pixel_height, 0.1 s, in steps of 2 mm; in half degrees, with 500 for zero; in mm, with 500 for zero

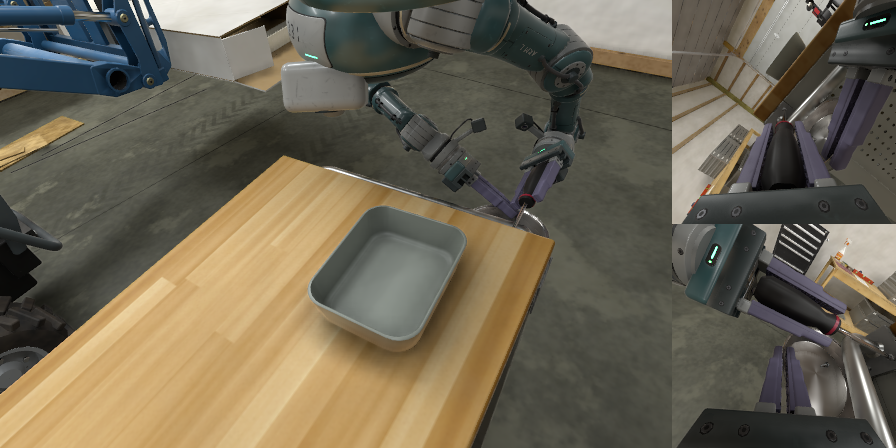R 259 552 563, 68 50 -54, -42 -35 -84, 5. L 267 493 527, -57 -1 -82, -59 70 40, 32. Camera 1395, -9 69 72, 99 14 0

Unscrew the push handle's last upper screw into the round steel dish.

R510209422499500500496 L526197451468500451468
